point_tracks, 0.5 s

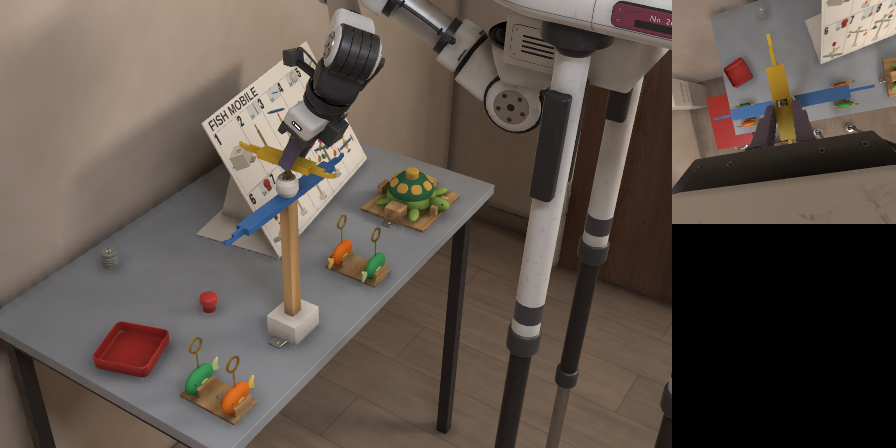R -65 -102 1361, -39 58 72, 56 -47 68, 23. Base. Camera 1040, 0 -82 -57
0: (322.4, 103.4, 1.275)
1: (283.9, 162.3, 1.347)
2: (300.7, 150.4, 1.376)
base: (0.000, 0.000, 0.000)

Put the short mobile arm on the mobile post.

0: (322.6, 112.9, 1.284)
1: (288.8, 167.7, 1.363)
2: (296.6, 162.0, 1.377)
